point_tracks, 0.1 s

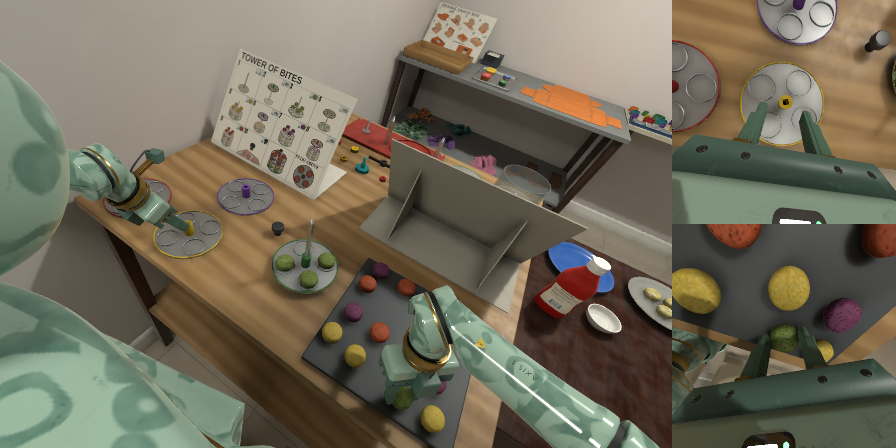R 118 300 552, -13 81 57, 97 0 23, 39. L -359 -11 697, 14 35 93, 80 52 -31, 46. Base. Camera 605, 16 -70 -70
0: (421.1, 353.5, 0.484)
1: (385.9, 394.6, 0.546)
2: (416.7, 390.5, 0.559)
10: (134.5, 195.0, 0.586)
11: (183.6, 225.7, 0.687)
12: (164.8, 210.7, 0.708)
base: (0.000, 0.000, 0.000)

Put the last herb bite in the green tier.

0: (421.9, 351.9, 0.481)
1: (386.7, 393.3, 0.543)
2: (417.2, 389.3, 0.556)
10: (134.5, 195.0, 0.586)
11: (183.6, 225.7, 0.687)
12: (164.9, 210.7, 0.708)
